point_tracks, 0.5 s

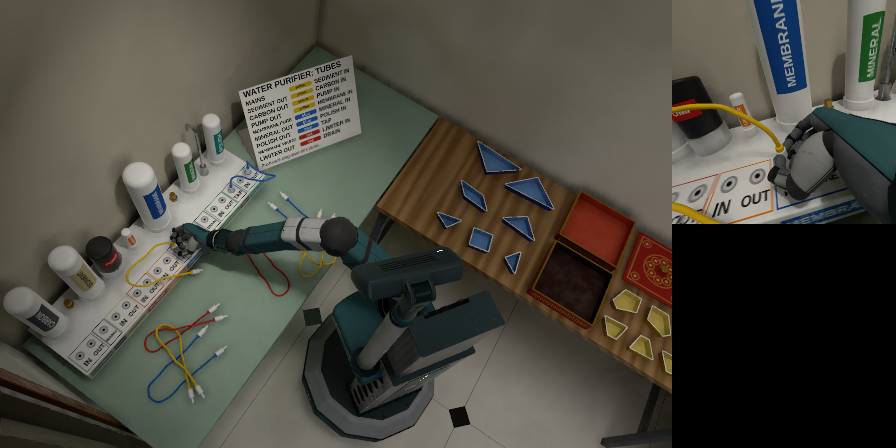R -504 73 1602, -78 55 28, -47 -82 32, 0, tips 19 33 106, 18 58 109, 6 33 91. Base. Camera 1580, 11 -45 -89
0: (199.9, 225.3, 1.568)
1: (173.7, 249.4, 1.599)
2: (171.3, 244.0, 1.605)
3: (0.019, 0.033, 0.106)
4: (0.018, 0.058, 0.109)
5: (0.006, 0.033, 0.091)
base: (0.000, 0.000, 0.000)

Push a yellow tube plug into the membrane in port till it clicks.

0: (200.3, 225.9, 1.571)
1: (174.1, 249.9, 1.602)
2: (171.8, 244.5, 1.608)
3: (0.019, 0.049, 0.098)
4: (0.022, 0.042, 0.098)
